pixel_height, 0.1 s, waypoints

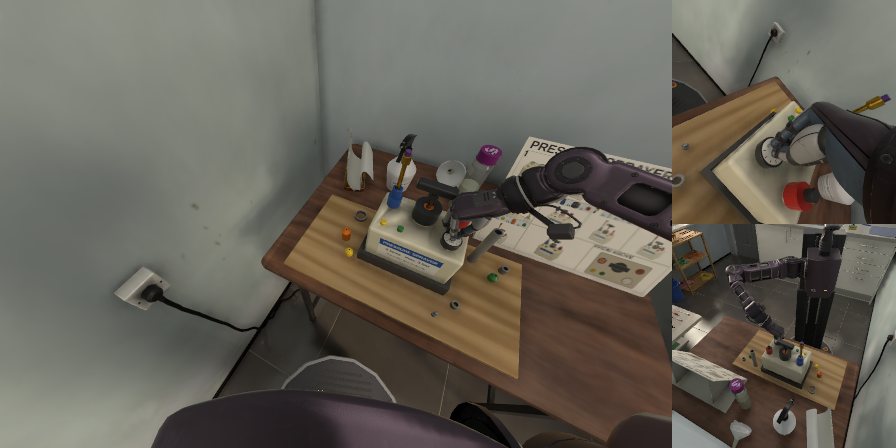R 248 399 269, 0 100 0, -97 0 26, 0, tips 13 33 105, 21 42 105, 5 42 106, -8 34 55, -18 32 50. Base. Camera 603, 0 80 60, 100 0 0

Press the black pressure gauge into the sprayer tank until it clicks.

R452237189t501511496i498495498m499495497r500500498l500500498 B500500500
